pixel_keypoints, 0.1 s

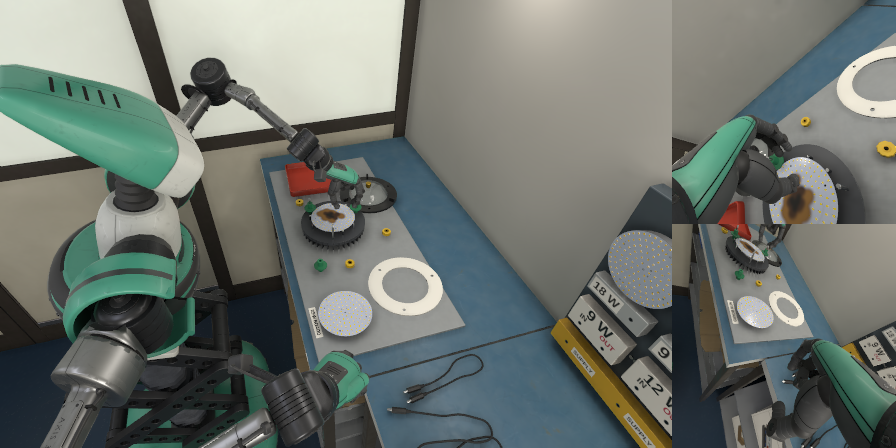R -6 288 649, 2 74 67, 50 -59 64, 29, tips 16 16 107, 16 78 107, 6 43 74, -10 40 66, -22 39 59. L 27 -57 1084, 1 74 67, -97 18 -18, 32, tips 15 -23 124, 24 -70 126, 6 -70 125, -10 -40 66, -21 -39 60. Base. Camera 1605, -1 -74 -67

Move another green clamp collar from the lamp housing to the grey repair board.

R493701500487777498503734503t500500501i500500500m500500500r500500500l500500500 L517401535507456532526452533t500500500i500500500m500500500r500500500l500500500 B500500500
